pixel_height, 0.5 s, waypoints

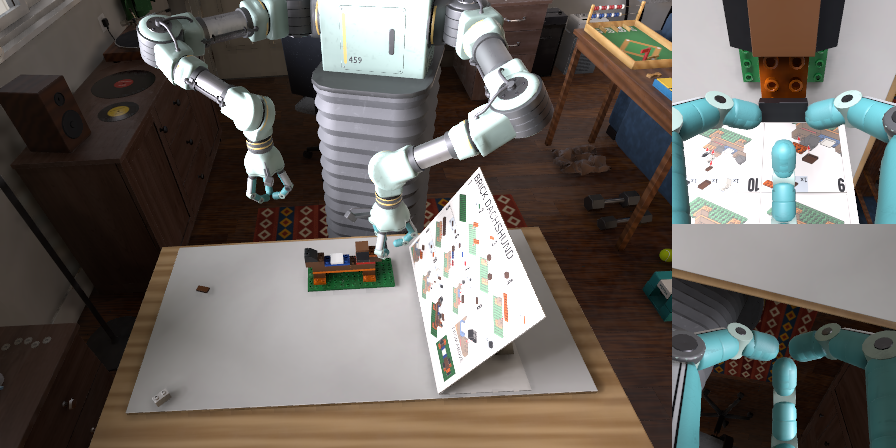R -203 704 861, 0 100 0, -97 0 25, 10, tips 0 -13 133, 11 7 133, -11 7 133. L 91 795 759, 5 100 1, -53 2 85, 29, tips 0 25 133, 22 -13 133, -14 -8 129. Base. Camera 906, -4 68 73, 100 5 0

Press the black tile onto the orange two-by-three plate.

R270196202500500500501i501500501m499500501 L389247106500500500485t500495497i495508496m500500500 B500500500
